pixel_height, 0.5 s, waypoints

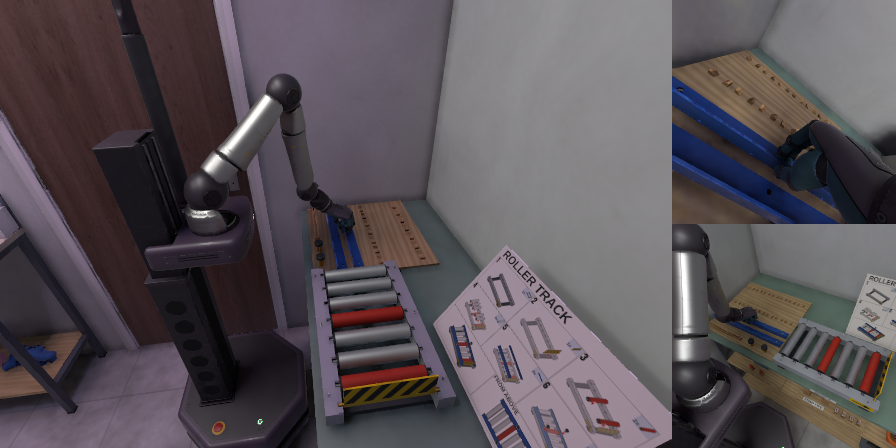R 11 710 1050, 10 99 1, 99 -10 13, 0, tips 15 39 125, 24 54 126, 6 54 125, -10 40 65, -22 39 58. Base. Camera 745, -2 55 84, 100 3 0

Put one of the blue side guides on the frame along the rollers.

R343217087500500500500t502523491i497490495m499489494r500500494l501501496 B500500500
